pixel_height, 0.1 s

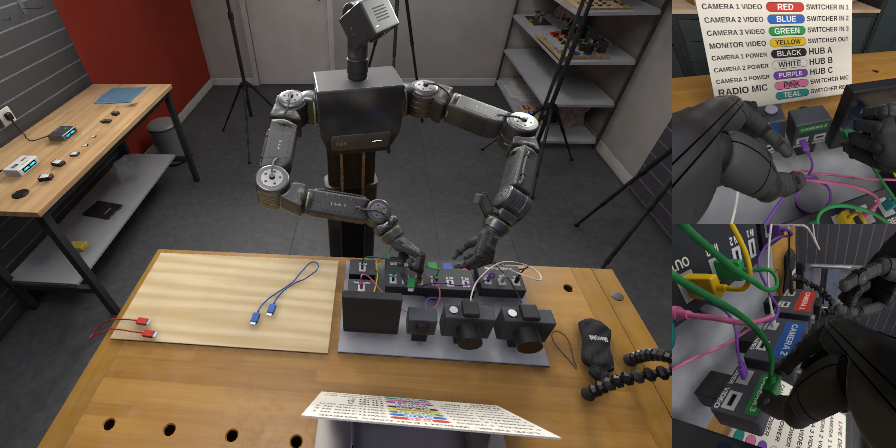R 175 784 622, -5 67 -74, 99 -4 -11, 8, tips 18 24 104, 17 51 106, 5 38 52, -8 36 47, -18 35 43. L 291 737 646, -67 74 10, 7 -7 99, 8, tips 13 -25 105, 13 -54 105, 5 -37 62, -8 -34 55, -18 -33 49. Base. Camera 925, -2 68 74, 100 4 0

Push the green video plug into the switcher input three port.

R413294096497502499492t499518494i500480491m500500500r500499500l500500500 L462272203512497507499t500500500i500500500m500500500r500500500l500500500 B500500500
